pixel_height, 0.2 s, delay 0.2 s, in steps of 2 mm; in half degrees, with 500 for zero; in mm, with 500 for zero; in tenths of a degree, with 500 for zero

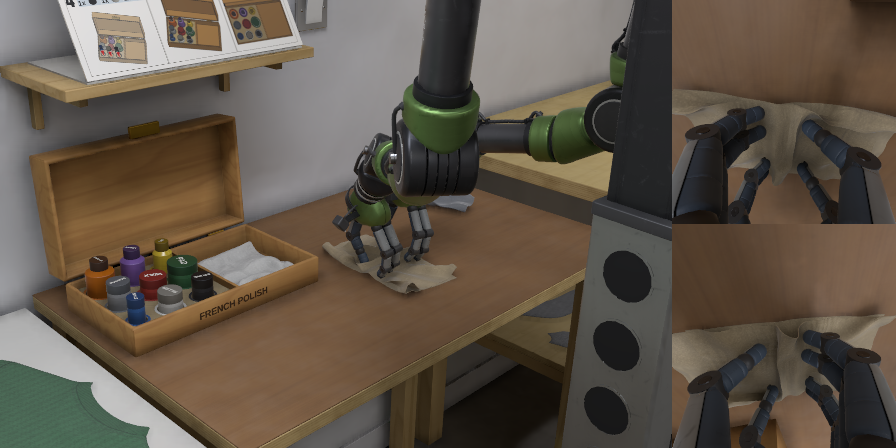R 134 687 1507, -3 99 -17, 66 -10 -75, 39, tips 0 -28 146, 12 29 147, -12 26 147. L 79 689 1451, 13 99 5, -64 4 76, 40, tips 0 29 145, 12 -29 147, -12 -27 146. Base. Camera 1527, 0 39 92, 100 -1 0

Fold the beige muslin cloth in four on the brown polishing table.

R395246420499500499503t500497501i500498499m500500500 L374264417500500500503t500503500i500500501m500500500 B500500500
